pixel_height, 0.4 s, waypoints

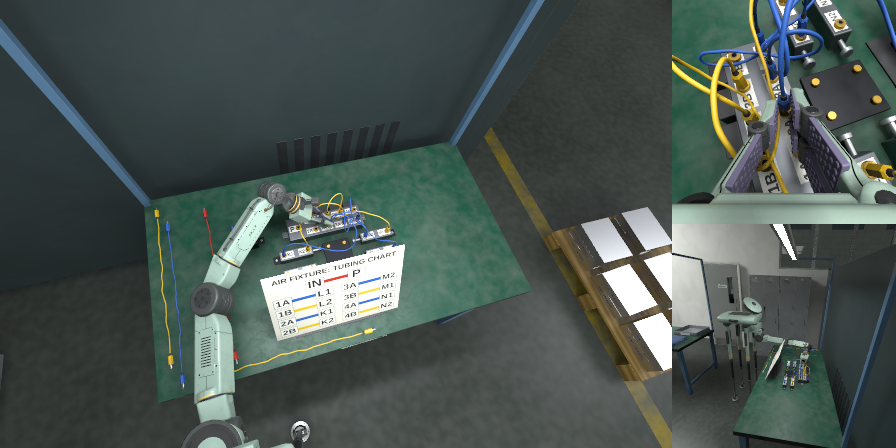R 50 1109 537, 71 70 -3, -6 2 -100, 12. Base. Camera 1189, 7 90 43, 100 -8 0

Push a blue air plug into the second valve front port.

R325221072500500500488 B500500500
